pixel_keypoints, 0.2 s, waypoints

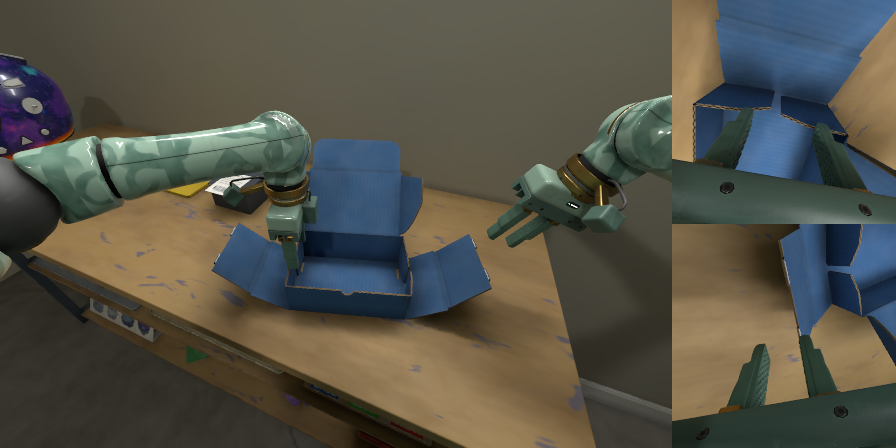R 287 19 464, -36 58 73, -92 -35 -17, 30. L -75 47 517, 1 76 65, 9 -65 76, 59. Base. Head 0 40. Camera 453, 0 -77 -64

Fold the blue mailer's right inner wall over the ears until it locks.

R730472556673541544652526542 L453461508464519501456561510 B500500500 E499500
